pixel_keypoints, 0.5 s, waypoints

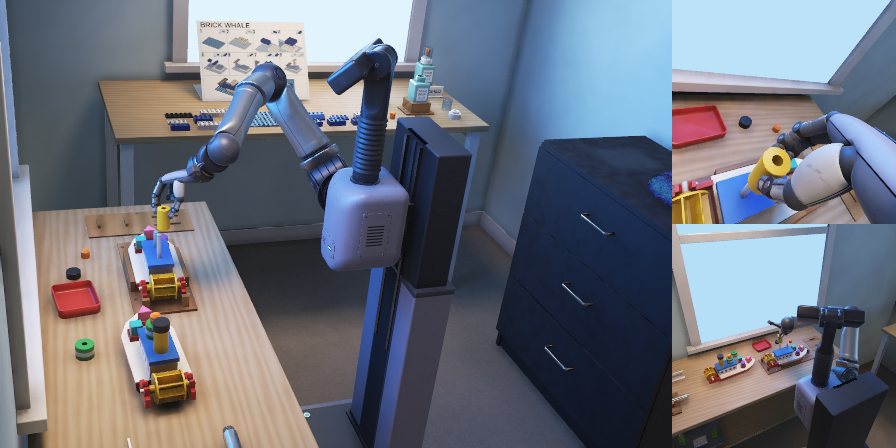R -381 -28 1823, -30 94 16, -84 -34 43, 21, tips 13 23 104, 20 57 105, 5 56 105, -8 36 47. Base. Camera 1063, 11 -88 -46

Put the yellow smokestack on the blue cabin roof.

R339408503329487505320481501t501515496i499492498m500492497r500500500 B500499500
